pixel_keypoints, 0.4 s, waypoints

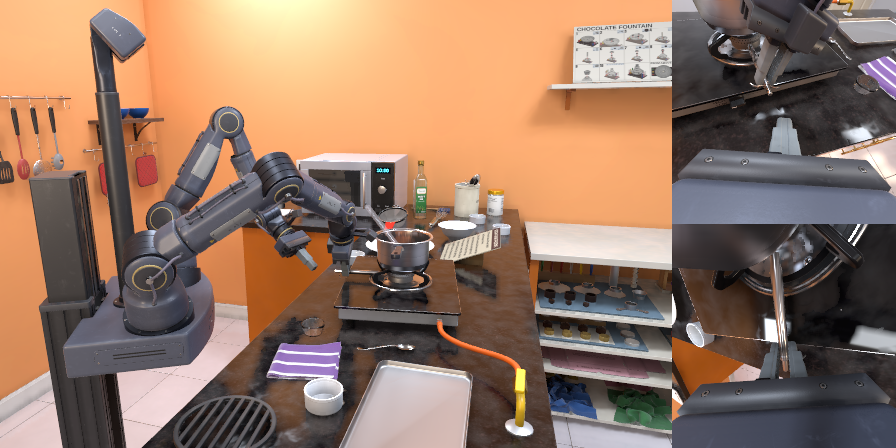R 30 138 1482, 9 78 62, -16 62 -76, 12. L -72 128 1506, 65 70 -31, -58 20 -79, 0. Base. Camera 1430, -1 -97 -24

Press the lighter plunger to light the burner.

R505522500510563497508570503 L472521491494564489500559494 B500500500
